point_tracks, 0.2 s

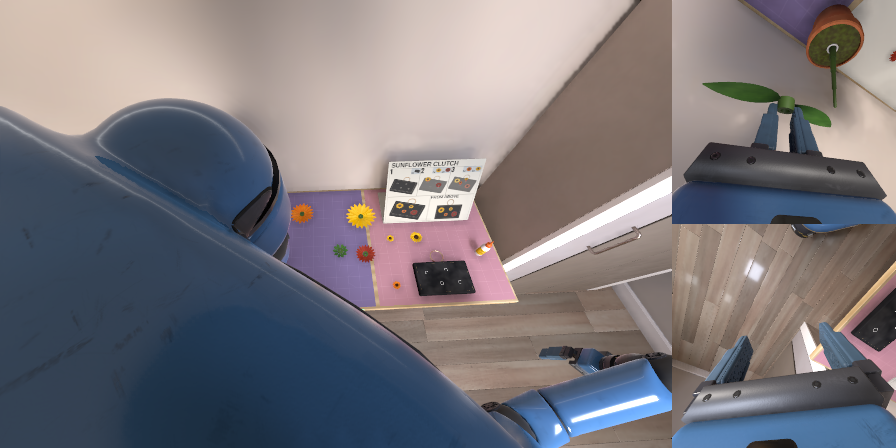R 618 392 603, 0 50 87, -71 -61 35, 94. L -386 -234 906, -27 -12 95, -90 38 -21, 20. Base. Head 45 60. Camera 954, 0 -50 -87
0: (612.4, 372.1, 0.499)
1: (588.0, 387.2, 0.583)
2: (542.7, 351.5, 0.623)
10: (235.1, 160.7, 0.791)
11: (234.7, 166.7, 0.902)
12: (244.6, 163.5, 0.910)
base: (0.000, 0.000, 0.000)
head: (0.787, 1.046)

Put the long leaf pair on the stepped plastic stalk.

0: (612.4, 372.2, 0.499)
1: (588.0, 387.3, 0.583)
2: (542.7, 351.5, 0.623)
10: (221.1, 160.8, 0.790)
11: (224.5, 166.0, 0.902)
12: (229.5, 164.4, 0.907)
